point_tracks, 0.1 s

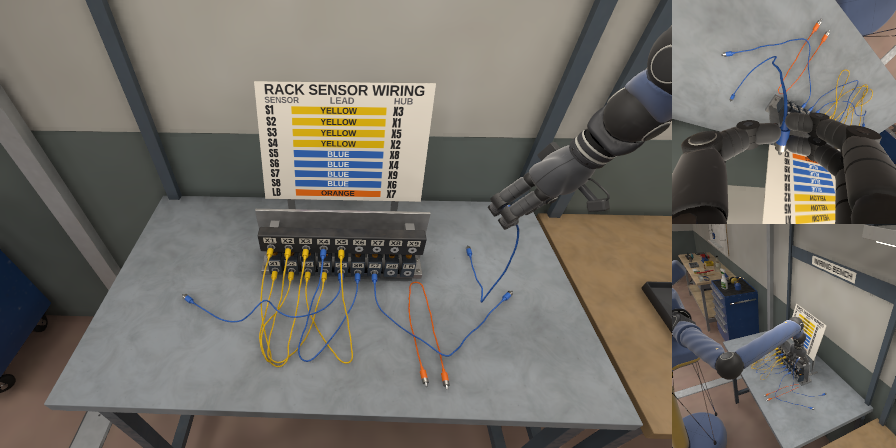R 336 -16 718, -30 52 80, -86 22 -46, 5, tips 0 -15 157, 15 11 159, -15 13 160. Base. Camera 853, 0 -72 -70
0: (555.6, 176.5, 0.622)
1: (511.8, 213.3, 0.724)
2: (503.5, 215.9, 0.713)
3: (0.000, -0.015, 0.157)
4: (0.015, 0.011, 0.159)
5: (-0.015, 0.013, 0.160)
base: (0.000, 0.000, 0.000)

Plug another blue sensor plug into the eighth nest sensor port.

0: (540.2, 209.6, 0.636)
1: (499.4, 246.3, 0.730)
2: (492.2, 247.5, 0.722)
3: (0.000, -0.002, 0.149)
4: (0.015, 0.000, 0.153)
5: (-0.015, 0.001, 0.153)
